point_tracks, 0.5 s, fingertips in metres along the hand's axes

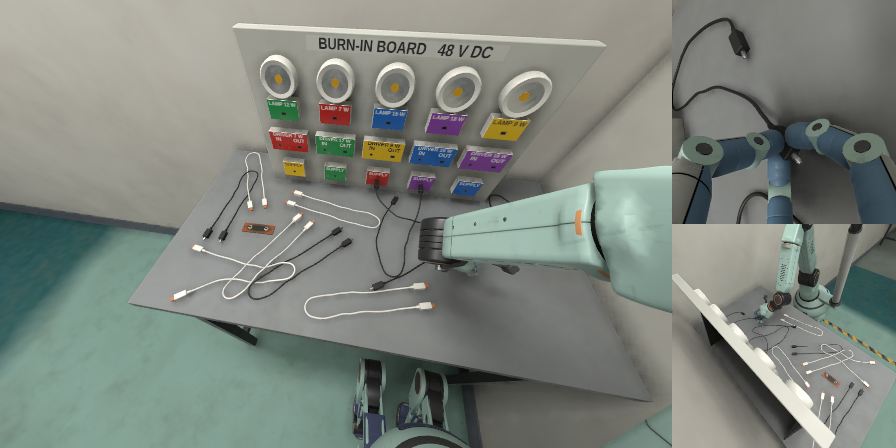R 341 75 566, 64 18 74, -64 65 40, 7, tips 0 -9 143, 12 3 144, -13 3 144. Base. Head 10 54. Camera 1323, 0 -59 -80
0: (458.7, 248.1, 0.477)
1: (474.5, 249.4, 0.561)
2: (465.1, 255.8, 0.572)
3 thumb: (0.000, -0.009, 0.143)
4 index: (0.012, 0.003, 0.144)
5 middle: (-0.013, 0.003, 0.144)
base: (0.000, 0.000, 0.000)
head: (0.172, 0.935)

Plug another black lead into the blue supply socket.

0: (458.1, 248.2, 0.479)
1: (472.9, 250.7, 0.564)
2: (465.9, 255.3, 0.572)
3 thumb: (0.000, -0.005, 0.141)
4 index: (-0.001, 0.000, 0.138)
5 middle: (0.000, 0.000, 0.138)
